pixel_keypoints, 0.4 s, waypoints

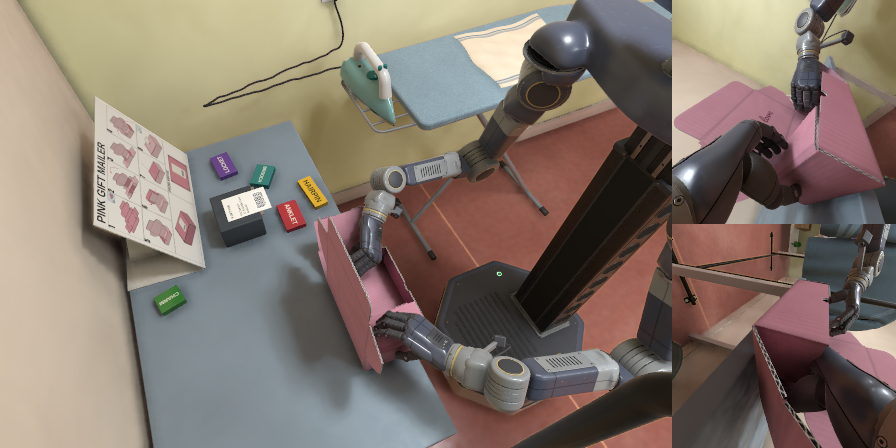R 20 107 1048, -77 60 23, 41 74 -54, 0, tips 15 43 124, 20 55 125, 5 54 125, -12 53 122, -28 51 109. L 117 239 903, -62 35 70, 48 87 -1, 54, tips 15 -13 124, 21 -82 126, 4 -82 125, -12 -82 122, -27 -84 109. Base. Camera 954, -3 -58 -81

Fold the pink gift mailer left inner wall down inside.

R547523505506562503509572503t505532483i500478489m500492496r501493497l500501500 L590635521561692501544650522t500500500i501501499m500500500r500500500l500499500
